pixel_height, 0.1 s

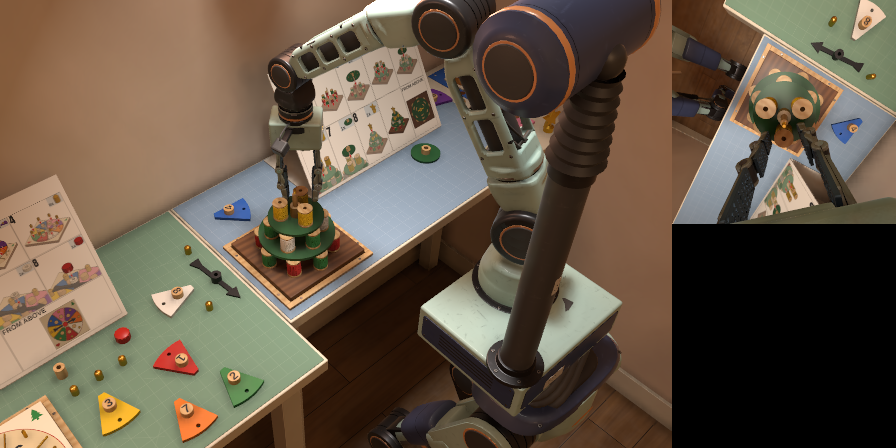R -72 972 1086, 1 100 -1, -100 1 5, 46. Base. Camera 1125, 0 70 71, 100 0 0

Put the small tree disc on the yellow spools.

R299183166
